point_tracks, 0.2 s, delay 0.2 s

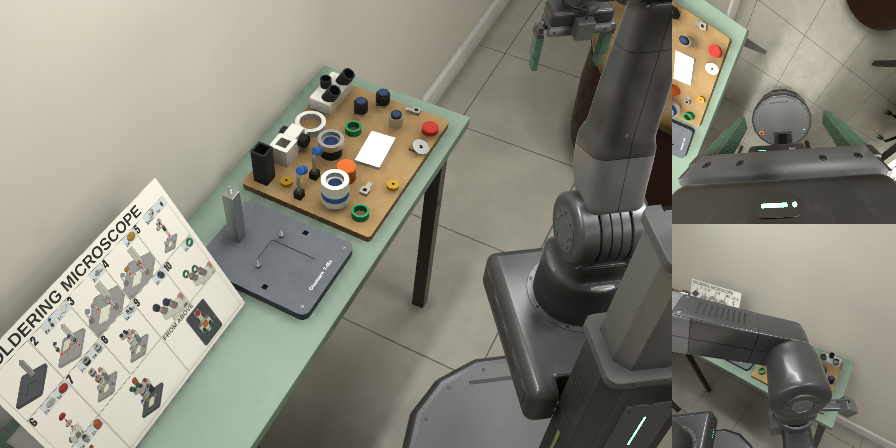R 422 -301 1492, 1 64 77, 99 -10 8, 110. Base. Camera 1236, -1 -64 -77
0: (579.6, 3.5, 1.399)
1: (530.4, 62.0, 1.487)
2: (599.1, 55.8, 1.496)
base: (0.000, 0.000, 0.000)

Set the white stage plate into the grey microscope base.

0: (542.0, 15.1, 1.427)
1: (504.9, 69.6, 1.519)
2: (555.0, 68.0, 1.520)
